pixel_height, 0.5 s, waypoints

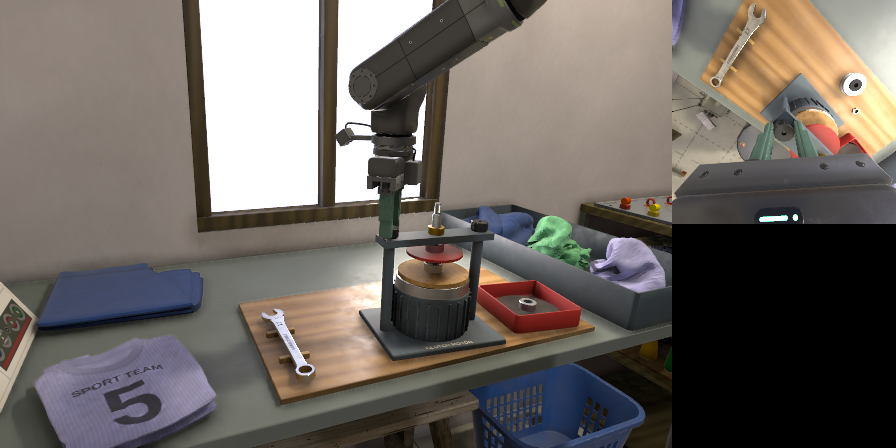R 92 214 732, 0 100 0, 40 0 92, 28. Base. Camera 423, 0 28 96, 100 -2 0

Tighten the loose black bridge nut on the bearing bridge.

R388227209500503500513 B500500500
